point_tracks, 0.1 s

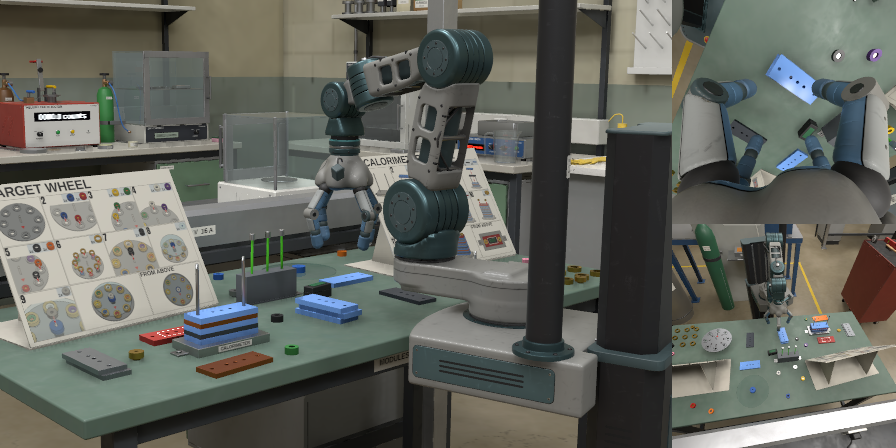R 15 25 1856, -1 99 16, -61 -13 79, 100, tips 0 -59 158, 60 0 157, 0 60 157, -59 0 158. Base. Camera 1342, 1 -99 -16
0: (343.3, 173.7, 1.837)
1: (362.2, 240.4, 1.808)
2: (323.9, 231.7, 1.903)
3: (0.000, -0.059, 0.158)
4: (0.060, 0.000, 0.157)
5: (0.000, 0.060, 0.157)
6: (-0.059, 0.000, 0.158)
base: (0.000, 0.000, 0.000)

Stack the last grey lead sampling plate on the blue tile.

0: (364.4, 181.9, 1.885)
1: (378.9, 247.7, 1.852)
2: (349.3, 237.4, 1.957)
6: (-0.060, 0.000, 0.157)
